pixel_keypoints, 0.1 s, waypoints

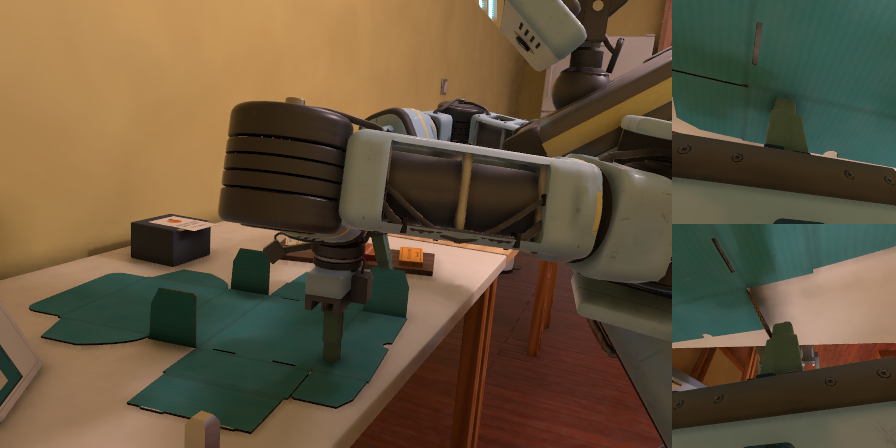R 86 80 1049, 20 98 -5, 36 -3 93, 0. L -5 170 829, -6 98 20, 29 -18 94, 0. Base. Camera 1135, 6 -98 -21

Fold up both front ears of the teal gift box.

R539462483546570485549568486 L499563501497687504492697499 B500500500
